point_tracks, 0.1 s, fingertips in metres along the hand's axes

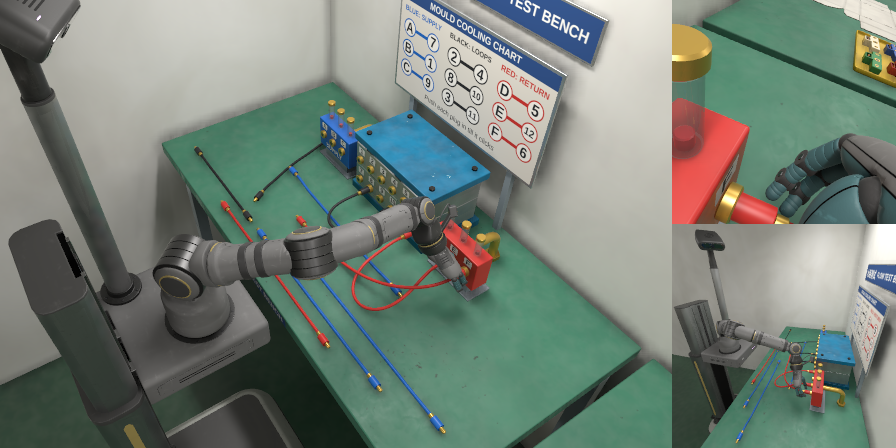R 281 124 1404, 27 39 88, 40 79 -47, 28, tips 12 19 104, 21 60 106, 5 59 105. Base. Camera 1190, 0 -69 -72
0: (448.1, 258.2, 1.298)
1: (448.4, 266.9, 1.415)
2: (458.4, 283.6, 1.392)
3 thumb: (0.012, 0.019, 0.104)
4 index: (0.021, 0.060, 0.106)
5 middle: (0.005, 0.059, 0.105)
base: (0.000, 0.000, 0.000)

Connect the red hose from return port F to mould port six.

0: (447.4, 255.2, 1.284)
1: (448.0, 264.3, 1.400)
2: (458.0, 281.1, 1.378)
4 index: (0.020, 0.059, 0.106)
5 middle: (0.005, 0.060, 0.105)
